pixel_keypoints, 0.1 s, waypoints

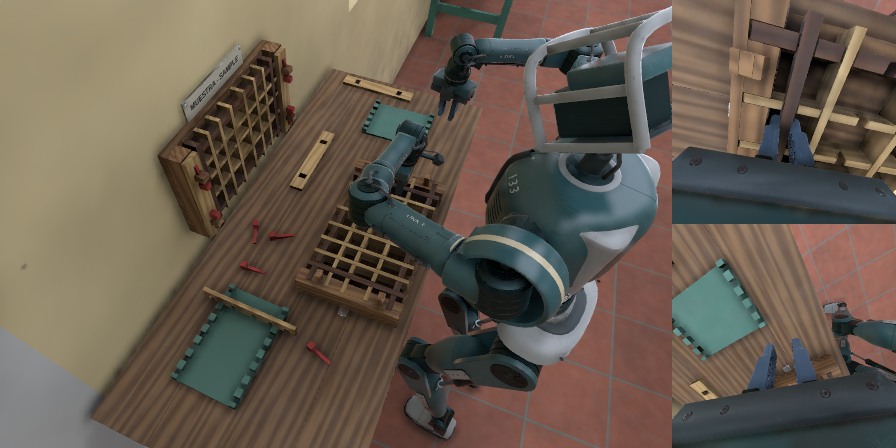R 322 -323 1307, -1 58 81, 79 50 -35, 22. L 187 -104 1298, -1 59 81, -38 75 -54, 13. Base. Camera 1039, 1 -59 -81

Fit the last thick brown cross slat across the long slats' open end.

R618282500602330500615339500 L569402500560453498566437502 B500500500
